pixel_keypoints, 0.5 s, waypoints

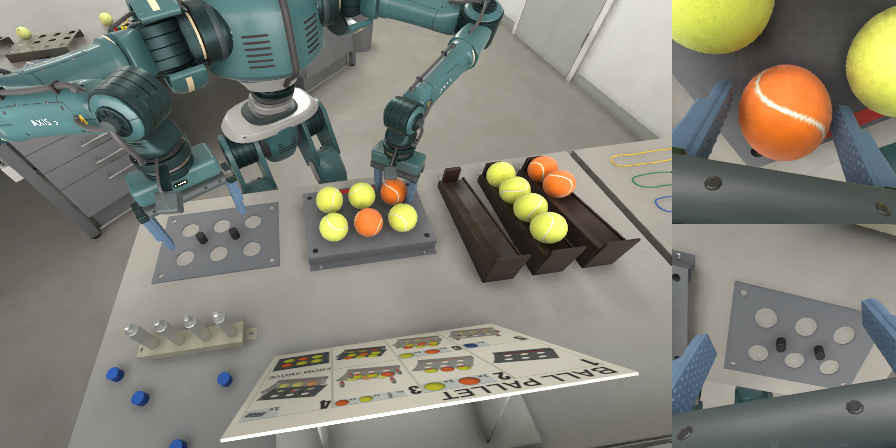R -210 -2 509, 6 62 79, -82 47 -31, 110. L 142 -80 777, 6 62 78, -84 -39 37, 73. Base. Camera 626, -6 -62 -79

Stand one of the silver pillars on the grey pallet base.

R335480525388533505355577522 L573357436547413446587433443 B500500500
